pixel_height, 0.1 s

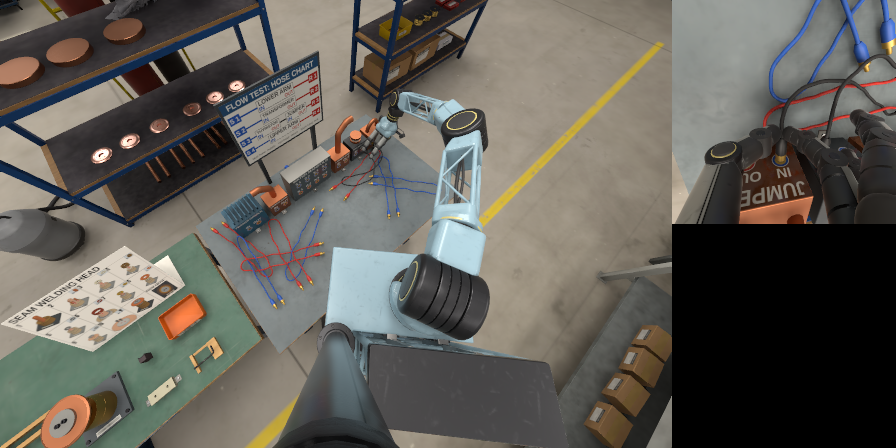R 241 997 887, -20 97 -11, -72 -22 -65, 1, tips 0 -16 177, 30 95 176, 0 8 179, -30 94 176. Base. Head 5 68. Camera 1058, 0 92 38, 100 0 0

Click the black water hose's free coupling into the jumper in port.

R376144062501499500499t500524488i500500500m500467480r500500500 B500500500 E499500
